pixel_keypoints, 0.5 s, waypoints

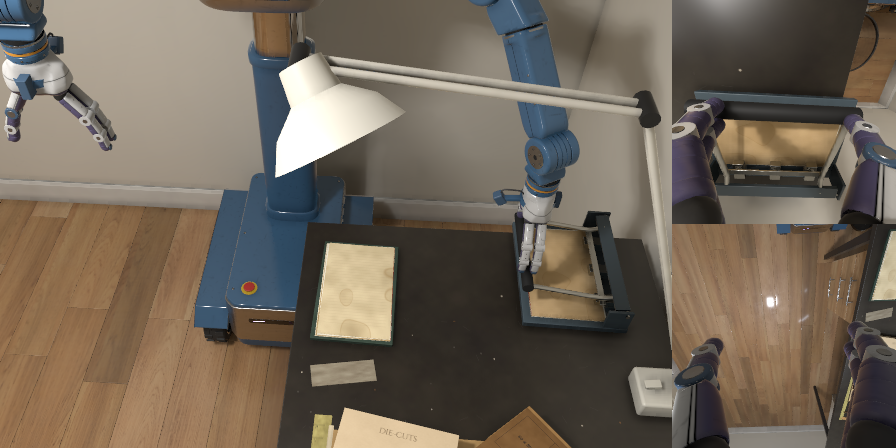R -426 -137 1074, 0 68 73, 100 5 -5, 126, tips 0 -75 146, 12 74 147, -12 74 147. L 378 30 1392, 0 67 74, 9 -74 67, 126, tips 0 73 144, 12 -69 146, -12 -72 145. Camera 1143, 0 -68 -73

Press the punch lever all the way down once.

R202270498181364498272370498 L708440476691465479698546477t500501503i500494501m500499502
